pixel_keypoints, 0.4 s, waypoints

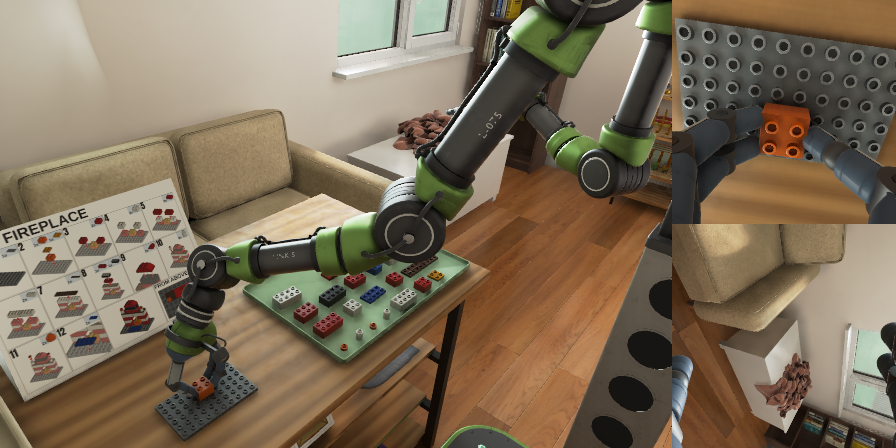R 362 -257 1453, -47 5 88, -30 -95 -10, 126, tips 0 -75 146, 12 74 147, -12 74 147. L -249 293 921, 0 86 51, -65 39 -65, 25, tips 0 21 144, 12 -21 146, -12 -22 146. Base. Camera 751, 4 -87 -50

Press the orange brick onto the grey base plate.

R653353500630403500616330500t500500500i500500500m500500500 L356669506360749511373734500t500478492i500521492m500520492 B500500500
